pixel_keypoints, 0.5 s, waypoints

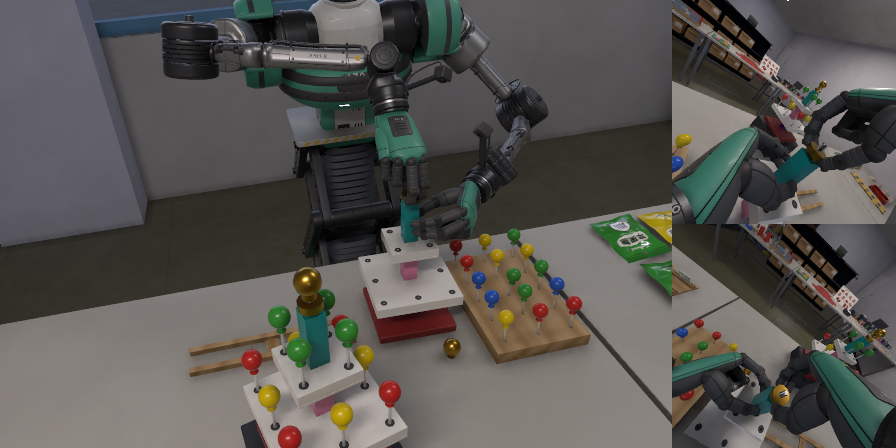R 126 -54 916, 6 83 56, 21 54 -82, 21, tips 16 29 124, 24 66 125, 6 64 124, -10 41 57, -22 42 51. L 143 -5 950, -95 31 1, -16 -55 82, 21, tips 14 -28 124, 23 -63 126, 6 -64 125, -10 -43 56, -22 -42 51. Base. Camera 754, -6 -83 -56

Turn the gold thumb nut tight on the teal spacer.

R573356498577448488567456510t501518494i499494497m500496498r500502499l501499500 L643464500576489494581501507t501479494i498515495m499509496r500501500l501501501 B500500500
